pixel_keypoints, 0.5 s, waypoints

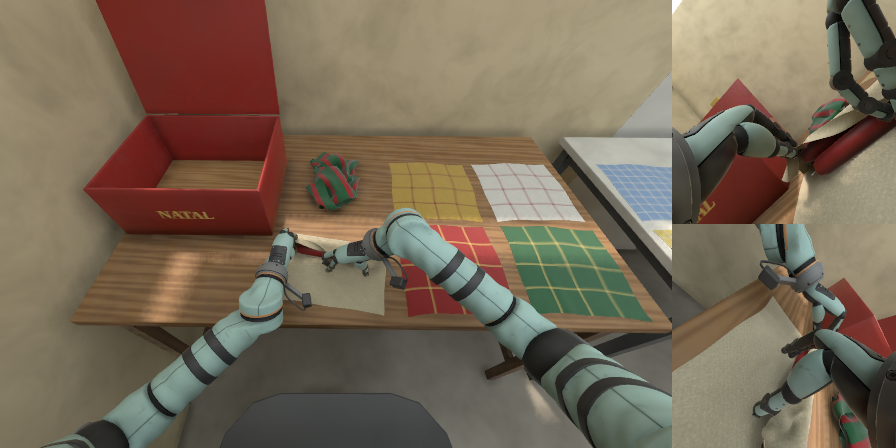R 24 107 635, -3 54 84, -99 -15 6, 77, tips 12 -7 104, 18 81 107, 3 85 106. L -105 38 663, 8 -14 99, -7 99 15, 0, tips 12 -34 106, 18 -43 106, 2 -40 106. Base. Head 0 46. Camera 1397, 0 -63 -78

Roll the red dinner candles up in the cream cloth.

R516532491529574493494565492t500511501i500496499m500491500 L441539500455533501456516501t503484493i499508496m502499497 B500500500
